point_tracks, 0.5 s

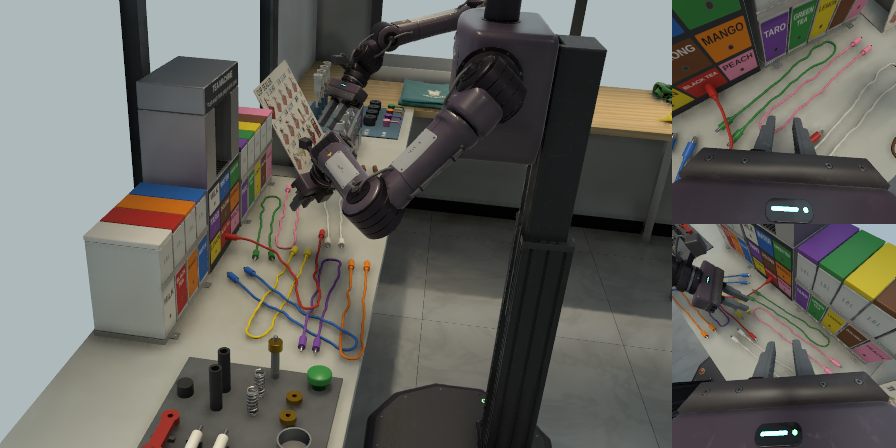R -24 -270 1918, -53 84 -9, -67 -35 65, 24. L -90 -50 1782, -46 50 73, 73 -26 64, 24. Base. Camera 1620, 5 -90 -44
0: (349.7, 84.9, 1.928)
1: (331.5, 124.2, 1.903)
2: (320.6, 119.9, 1.932)
10: (320.4, 176.3, 1.694)
11: (305.5, 200.8, 1.796)
12: (291.9, 205.0, 1.768)
base: (0.000, 0.000, 0.000)

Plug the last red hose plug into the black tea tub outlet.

0: (349.6, 84.9, 1.929)
1: (331.3, 124.2, 1.904)
2: (320.5, 119.9, 1.932)
10: (325.0, 175.2, 1.707)
11: (321.2, 199.7, 1.815)
12: (304.7, 201.6, 1.799)
